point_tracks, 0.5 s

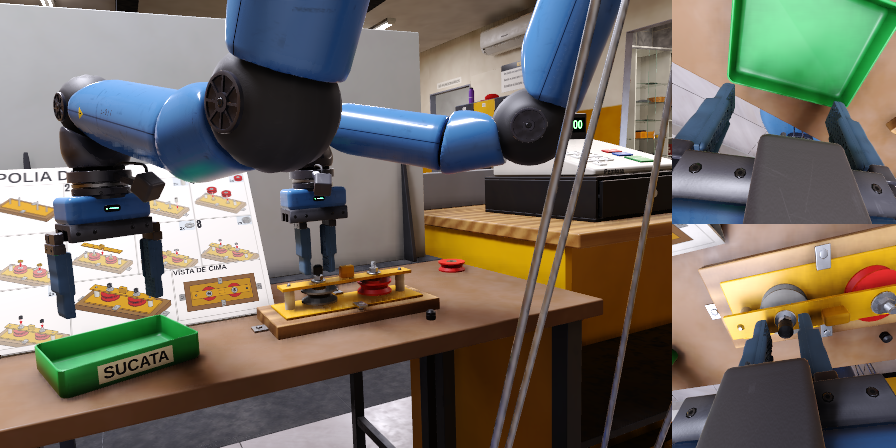R -30 65 787, 5 99 12, 92 -10 38, 29. L -270 87 598, 5 99 12, 68 -12 72, 94. Base. Camera 245, -5 -99 -12
0: (311.7, 188.7, 0.773)
1: (301.5, 265.9, 0.778)
2: (330.3, 262.0, 0.797)
10: (101.4, 196.3, 0.585)
11: (156.2, 285.2, 0.640)
12: (61.0, 306.5, 0.557)
base: (0.000, 0.000, 0.000)

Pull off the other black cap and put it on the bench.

0: (311.4, 188.4, 0.773)
1: (309.7, 264.5, 0.784)
2: (321.5, 262.9, 0.791)
10: (101.1, 196.4, 0.584)
11: (156.0, 285.3, 0.640)
12: (60.8, 306.7, 0.557)
